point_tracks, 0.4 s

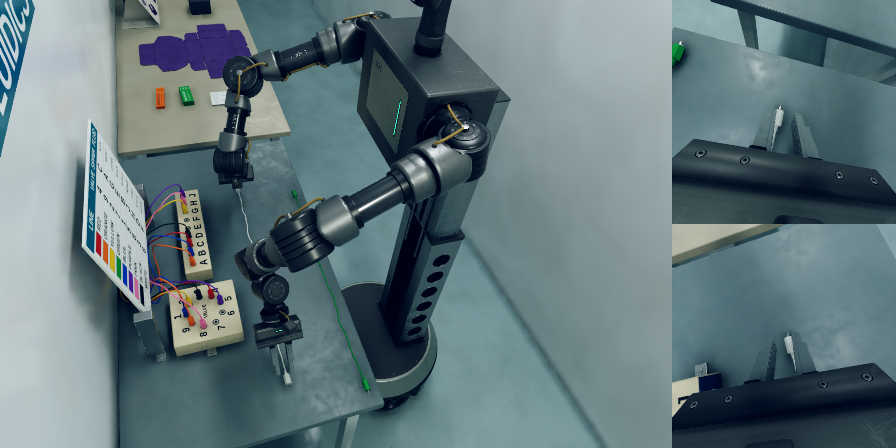R -343 -150 1616, -22 9 97, 96 -14 23, 23. L -128 354 1167, 14 97 19, -94 19 -27, 23. Base. Camera 1155, 8 -68 -73
0: (234.8, 172.1, 1.500)
1: (228.0, 179.8, 1.611)
2: (240.9, 178.3, 1.621)
10: (275.2, 321.1, 1.144)
11: (274.5, 368.9, 1.161)
12: (291.7, 364.2, 1.173)
base: (0.000, 0.000, 0.000)

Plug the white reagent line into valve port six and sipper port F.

0: (237.2, 174.7, 1.506)
1: (229.6, 181.2, 1.618)
2: (242.4, 179.6, 1.628)
10: (277.8, 323.7, 1.152)
11: (276.7, 371.8, 1.166)
12: (293.8, 367.4, 1.177)
